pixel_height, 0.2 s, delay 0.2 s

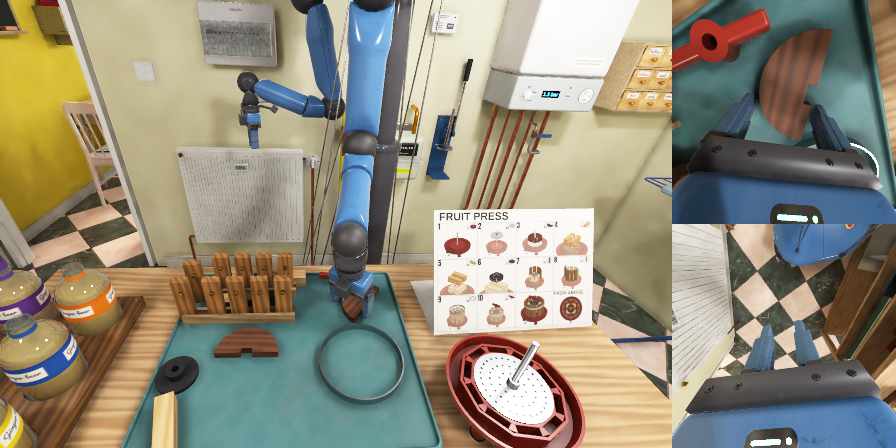R -306 401 1216, 0 100 0, 41 0 -91, 30. L 66 593 570, 9 99 14, 84 0 -55, 80. Base. Camera 617, 2 53 85, 100 -5 0

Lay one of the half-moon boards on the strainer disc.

R253143215500500500500 L350303024500500500460 B500500500
